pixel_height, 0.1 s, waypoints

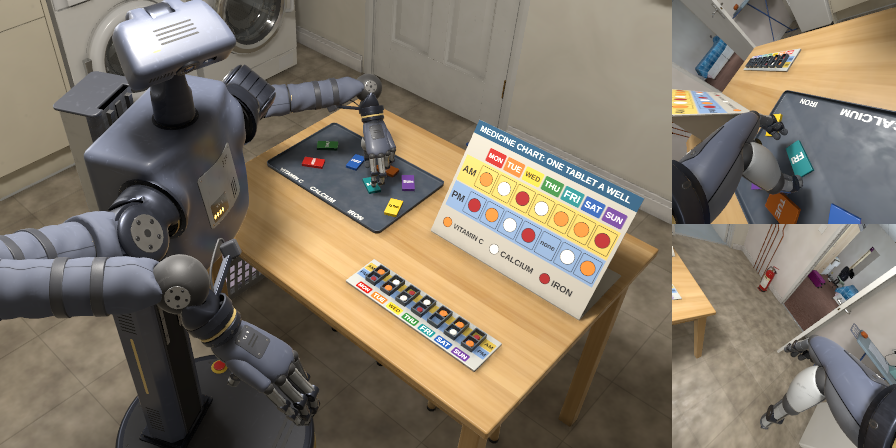R -90 846 594, 0 100 0, 95 0 -33, 96, tips 15 -12 123, 21 106 124, 4 106 125, -13 107 122, -28 104 102. L 94 1184 1522, 0 100 0, -26 0 97, 68, tips 15 -6 125, 23 -88 125, 6 -89 125, -10 -40 66, -21 -39 59. Base. Camera 1236, 0 67 74, 100 0 0

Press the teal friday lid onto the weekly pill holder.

R272390390 L371179027501501500501t500500500i500500500m500500500r500500499l500500500 B500500500
